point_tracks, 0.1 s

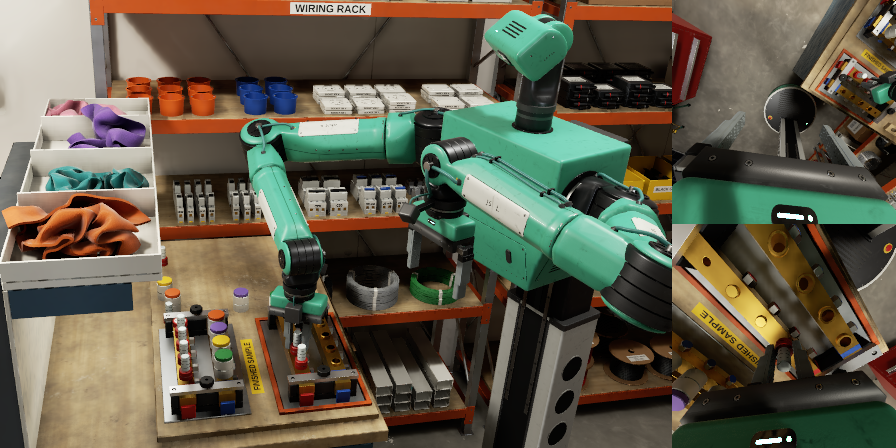R -83 254 1663, -6 90 43, 96 17 -22, 25. L 170 88 1339, -6 90 43, -55 -39 74, 110. Base. Camera 1039, 6 -90 -43
0: (298.3, 293.8, 1.612)
1: (285.9, 340.5, 1.668)
2: (306.2, 344.8, 1.658)
10: (442.7, 210.7, 1.288)
11: (410.8, 258.5, 1.387)
12: (460.2, 291.7, 1.291)
base: (0.000, 0.000, 0.000)

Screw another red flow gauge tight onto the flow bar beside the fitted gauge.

0: (298.4, 293.8, 1.612)
1: (293.2, 340.7, 1.669)
2: (299.8, 344.6, 1.657)
10: (443.0, 210.6, 1.288)
11: (410.9, 258.4, 1.387)
12: (460.4, 291.7, 1.291)
